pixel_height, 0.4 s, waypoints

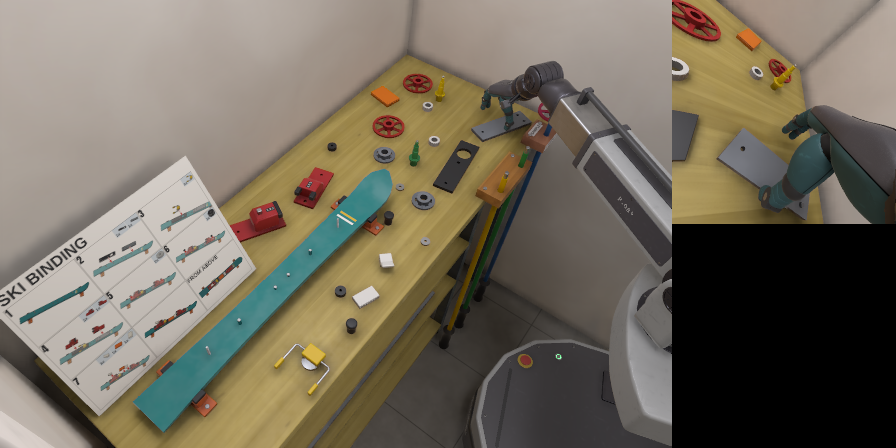R 444 977 1143, 9 99 4, -45 0 89, 82, tips 15 -1 122, 23 95 121, 6 96 123, -9 32 79, -18 32 70. Base. Camera 1019, 0 79 61, 100 0 0

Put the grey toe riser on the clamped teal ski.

R497120027501500497484t500505500i500484502m500493500r500500499l500500501
